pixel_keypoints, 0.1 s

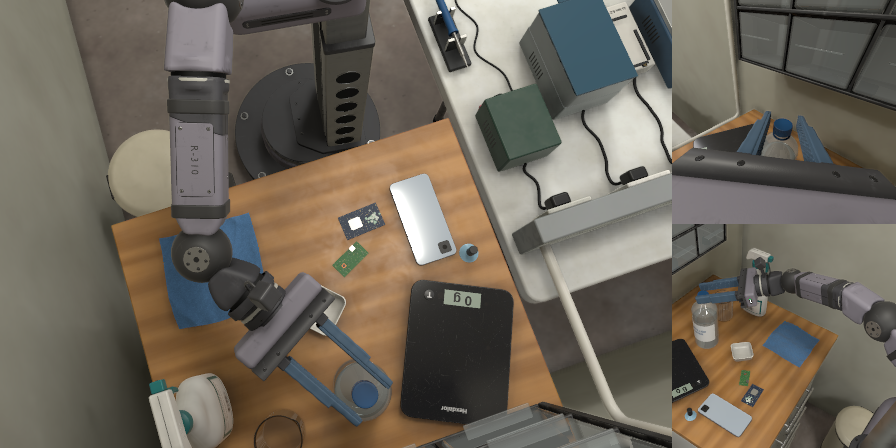R 38 218 741, 73 67 15, -65 74 -15, 48. Camera 987, 1 -20 -98

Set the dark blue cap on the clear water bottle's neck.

R460664504546724501512787501
